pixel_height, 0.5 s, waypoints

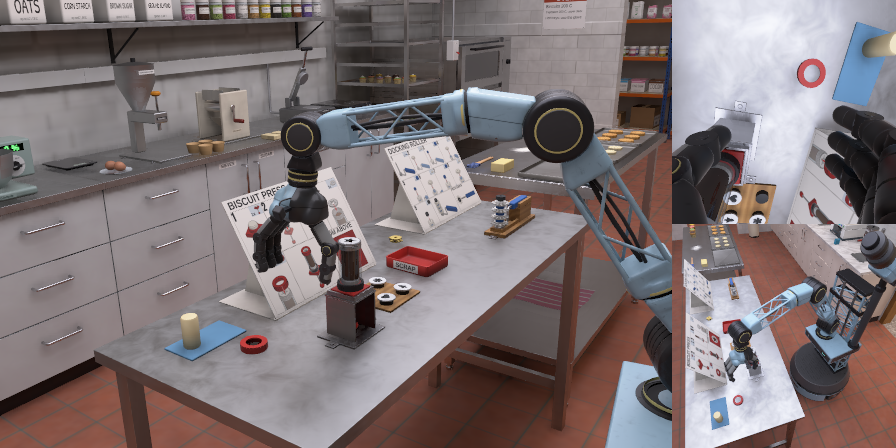R -99 486 1246, -12 99 1, -88 -11 46, 106, tips 0 -70 176, 30 60 178, 0 59 178, -30 61 178. Base. Camera 661, -1 30 95, 100 3 0

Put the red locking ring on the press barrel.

R263300106507403489471t500518500i500486500m500487500r500486500 B500500500
